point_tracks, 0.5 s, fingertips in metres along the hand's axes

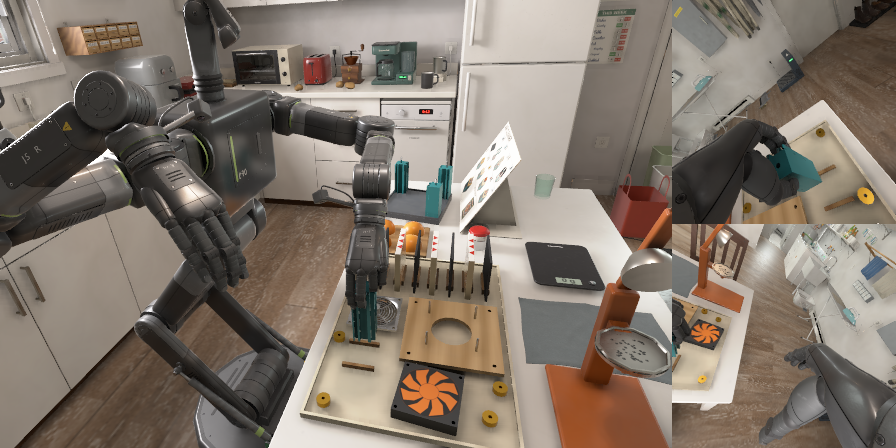R -168 46 554, 6 88 47, 78 26 -57, 96, tips 15 -12 123, 21 106 124, 4 106 125, -13 107 122, -28 104 102. L 46 138 809, 6 88 47, 19 -47 86, 34, tips 14 -19 124, 23 -72 125, 6 -65 125, -10 -40 59, -21 -40 54. Base. Camera 1452, -6 -88 -47
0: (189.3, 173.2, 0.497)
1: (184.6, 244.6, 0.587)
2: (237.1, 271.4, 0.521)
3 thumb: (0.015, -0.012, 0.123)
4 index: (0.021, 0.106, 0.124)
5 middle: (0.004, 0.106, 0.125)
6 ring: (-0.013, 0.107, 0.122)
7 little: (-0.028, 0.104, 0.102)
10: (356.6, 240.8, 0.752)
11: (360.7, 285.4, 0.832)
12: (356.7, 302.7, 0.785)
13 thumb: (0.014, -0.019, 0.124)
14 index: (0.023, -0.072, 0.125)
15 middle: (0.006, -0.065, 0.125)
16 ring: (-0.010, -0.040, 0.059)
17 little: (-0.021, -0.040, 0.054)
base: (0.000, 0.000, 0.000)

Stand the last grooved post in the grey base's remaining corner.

0: (189.8, 172.8, 0.498)
1: (184.9, 244.3, 0.588)
2: (237.4, 271.0, 0.521)
10: (374.9, 194.5, 0.841)
11: (374.6, 240.5, 0.915)
12: (376.6, 250.0, 0.880)
13 thumb: (0.016, -0.039, 0.120)
14 index: (0.022, -0.063, 0.123)
15 middle: (0.006, -0.056, 0.121)
16 ring: (-0.010, -0.042, 0.056)
17 little: (-0.021, -0.041, 0.051)
